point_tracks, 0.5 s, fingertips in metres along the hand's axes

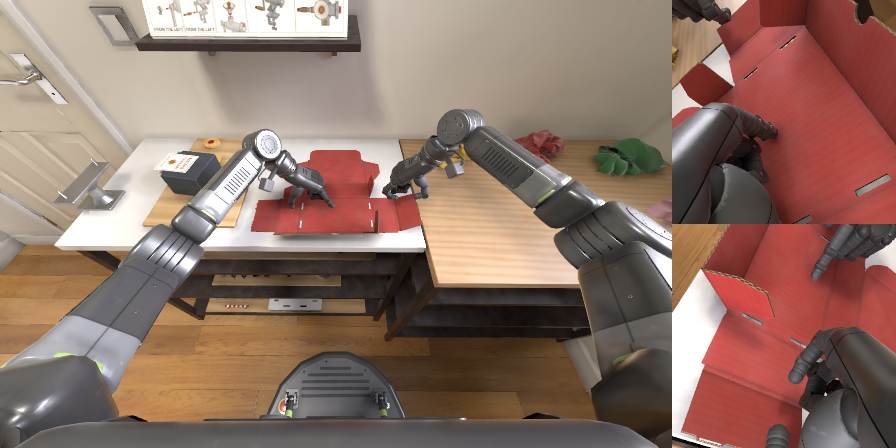R 195 -68 647, 22 61 76, -96 0 27, 23, tips 17 21 105, 16 75 108, 6 44 74, -10 40 66, -21 39 60. L -71 -55 695, -2 59 81, -100 2 -3, 72, tips 15 12 122, 15 -108 123, 6 -43 74, -10 -40 66, -21 -39 60. Base. Camera 537, 0 -60 -80
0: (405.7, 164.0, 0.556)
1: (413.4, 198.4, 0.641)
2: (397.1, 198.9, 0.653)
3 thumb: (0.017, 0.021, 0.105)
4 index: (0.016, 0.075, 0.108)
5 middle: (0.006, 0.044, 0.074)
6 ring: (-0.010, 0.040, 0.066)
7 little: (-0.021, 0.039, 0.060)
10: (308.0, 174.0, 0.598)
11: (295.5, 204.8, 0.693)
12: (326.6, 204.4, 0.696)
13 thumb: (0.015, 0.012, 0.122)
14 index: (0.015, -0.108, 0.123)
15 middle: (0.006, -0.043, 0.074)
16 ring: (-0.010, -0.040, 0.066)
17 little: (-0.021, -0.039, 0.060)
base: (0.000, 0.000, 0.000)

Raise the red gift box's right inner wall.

0: (427.4, 180.4, 0.591)
1: (416.3, 211.5, 0.688)
2: (401.0, 208.1, 0.687)
3 thumb: (0.017, 0.019, 0.106)
4 index: (0.016, 0.075, 0.107)
5 middle: (0.006, 0.044, 0.075)
10: (309.3, 178.7, 0.609)
11: (298.7, 208.6, 0.703)
12: (324.4, 208.5, 0.706)
13 thumb: (0.013, 0.008, 0.123)
14 index: (0.018, -0.110, 0.122)
15 middle: (0.006, -0.044, 0.074)
16 ring: (-0.010, -0.040, 0.067)
